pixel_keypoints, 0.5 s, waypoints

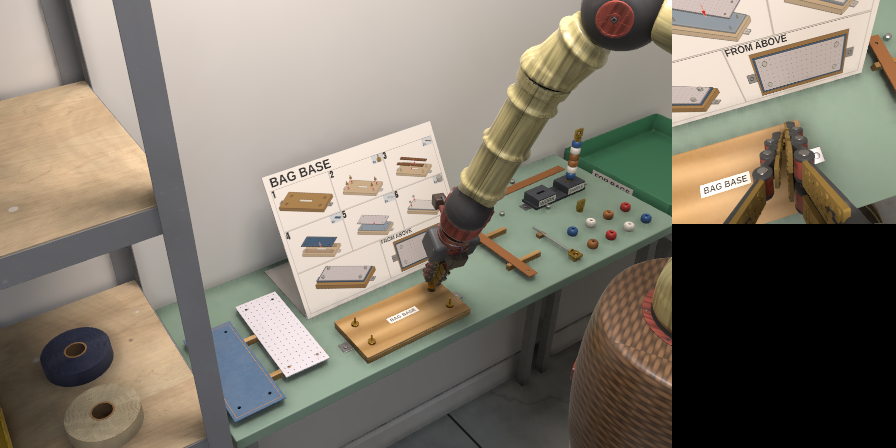R 198 103 1454, -11 47 87, 95 -20 23, 2. Base. Camera 975, -4 -82 -57

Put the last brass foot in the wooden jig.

R609533501591573501598570500 B500500500
